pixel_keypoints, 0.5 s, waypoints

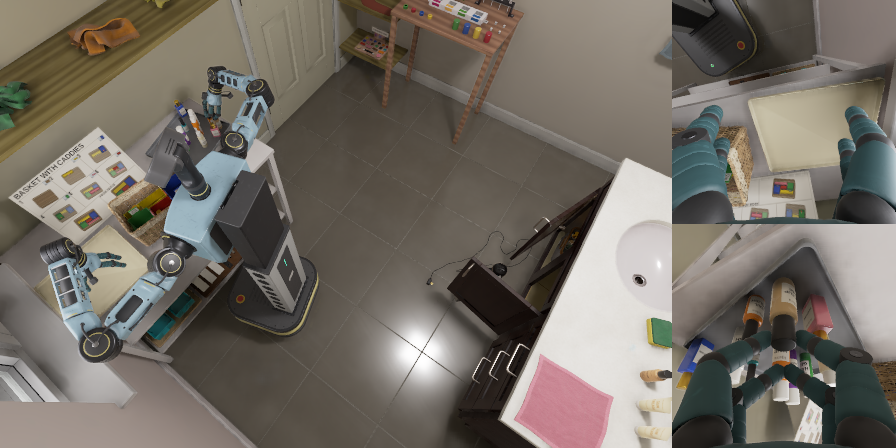R -605 -524 1767, -39 61 69, 49 77 -40, 17, tips 19 -17 130, 19 17 130, -19 6 127, -19 -6 127. L -806 170 1271, 0 41 91, -75 60 -27, 112, tips 19 66 131, 19 -66 131, -19 -66 131, -19 66 131. Base. Camera 2210, -3 -44 -90

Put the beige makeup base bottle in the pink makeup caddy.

R371284454367317454369321457t500512496i500482492m500493496r500507497 L246555500i500500500m500500500r500500500 B500500500
